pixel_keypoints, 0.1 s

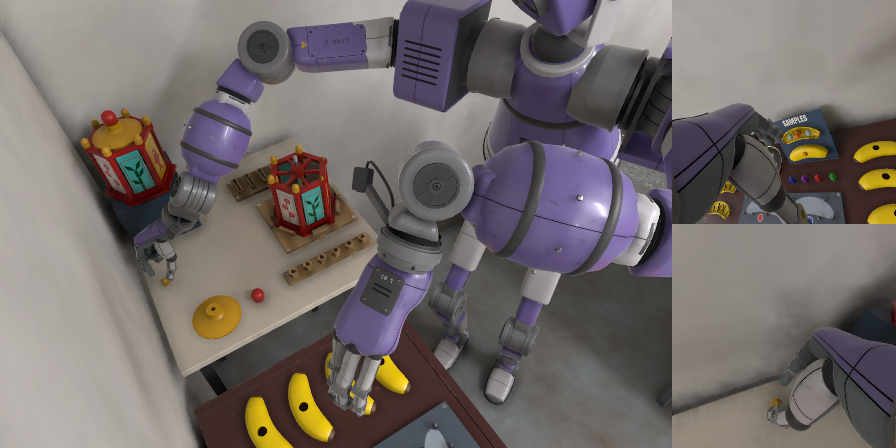R -369 102 1015, 0 85 52, -96 -14 23, 16, tips 15 25 125, 15 69 125, 6 44 74, -10 40 66. L 36 147 557, 8 66 75, 57 -64 51, 96, tips 15 12 123, 21 -106 124, 4 -106 125, -13 -107 122. Base. Camera 1632, -8 -66 -75

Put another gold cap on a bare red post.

R314501505332576506320572504t500506500i500495500m500500500r500500500 L526603500 B500500500
